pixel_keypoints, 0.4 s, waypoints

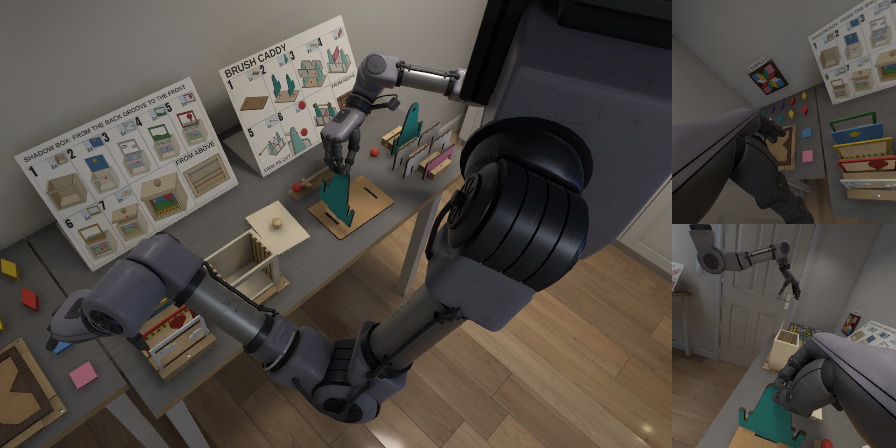R 18 -128 1157, 1 91 42, -75 29 -59, 0, tips 15 38 124, 21 53 125, 5 53 124, -12 43 56, -28 40 51. L -360 170 780, -5 61 79, 94 29 -16, 96, tips 15 12 123, 26 -105 124, 5 -106 125, -16 -106 122, -40 -102 103. Base. Camera 1828, 5 -61 -79

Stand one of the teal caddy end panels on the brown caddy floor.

R506347509509422506504423510t505529486i499485493m500490495r500500500l500500500 L245603500 B500500500
